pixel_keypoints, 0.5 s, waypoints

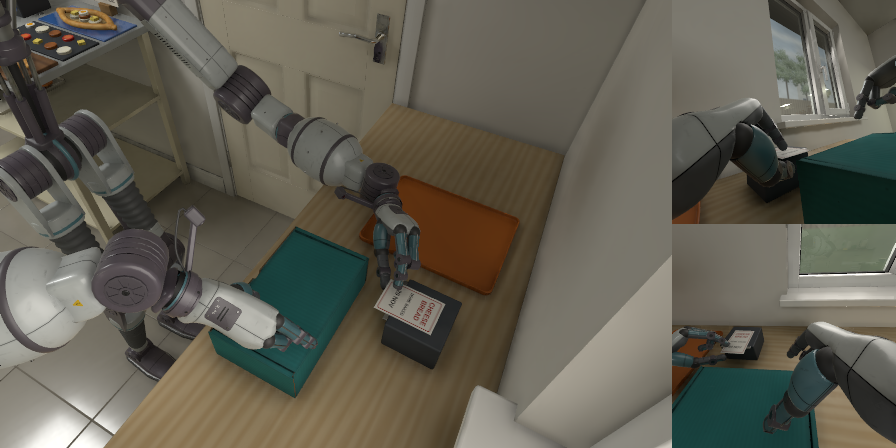R -93 156 719, 30 26 92, 77 50 -40, 76, tips 21 -7 153, 21 123 154, 9 54 93. L 111 110 857, -10 98 -19, -45 12 88, 11, tips 22 -36 153, 23 -80 155, 8 -54 93. Base. Camera 783, 3 -68 -74

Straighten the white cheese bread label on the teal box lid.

R407632500424616499464663502t500500500i500499500m500500500 L560501488552591484559591492t500493500i501507500m500500498 B500500500
